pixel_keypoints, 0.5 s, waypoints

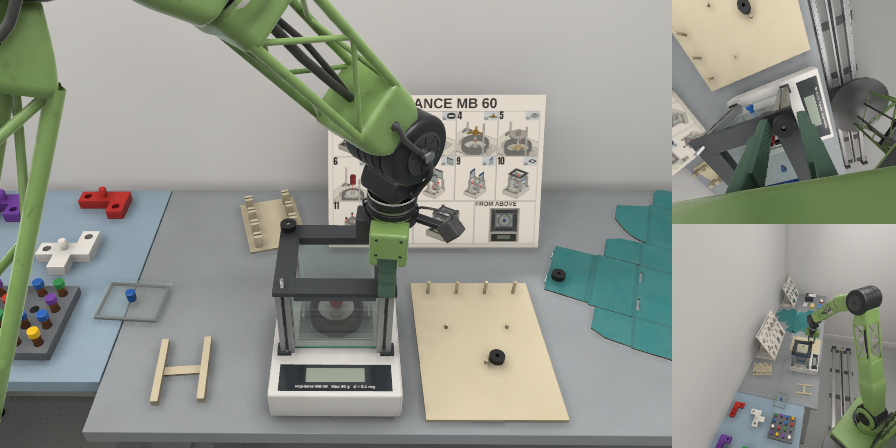R 73 86 854, 2 77 64, -13 64 -76, 33. Base. Camera 814, -1 -77 -64

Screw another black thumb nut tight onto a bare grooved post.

R553491500541571498560607502 B500500500
